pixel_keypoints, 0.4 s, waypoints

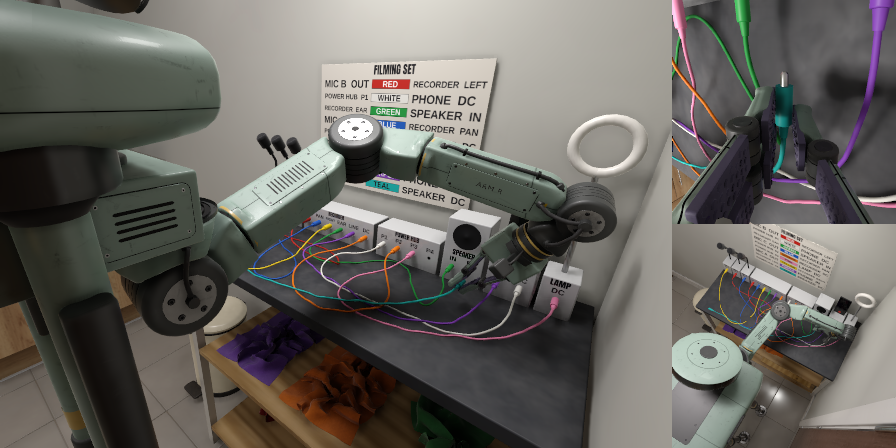R 253 116 646, -43 54 72, 58 78 -24, 11. Base. Camera 1252, 3 -93 -37

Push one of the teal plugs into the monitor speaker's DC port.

R672548524621583518627595523
